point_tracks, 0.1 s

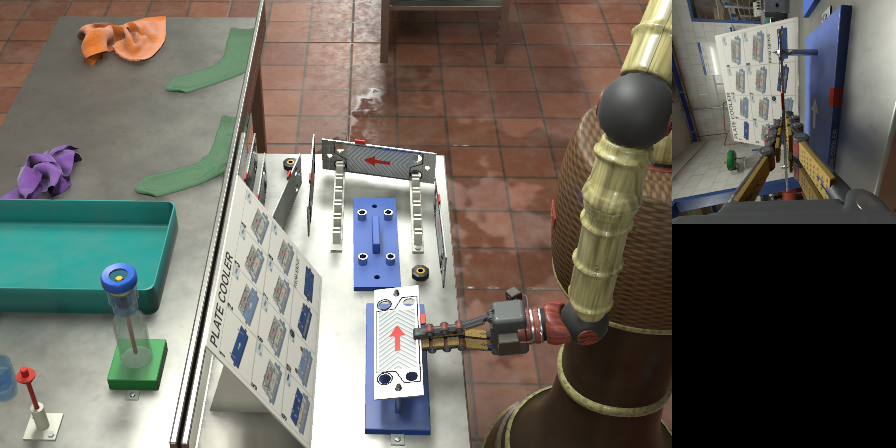R 156 199 1649, -98 12 15, 19 75 64, 4. Base. Camera 2160, -1 -76 -65
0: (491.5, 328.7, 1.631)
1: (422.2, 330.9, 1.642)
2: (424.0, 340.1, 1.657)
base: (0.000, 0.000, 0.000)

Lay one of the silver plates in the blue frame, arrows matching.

0: (489.4, 338.4, 1.648)
1: (421.1, 342.1, 1.662)
2: (422.7, 349.5, 1.674)
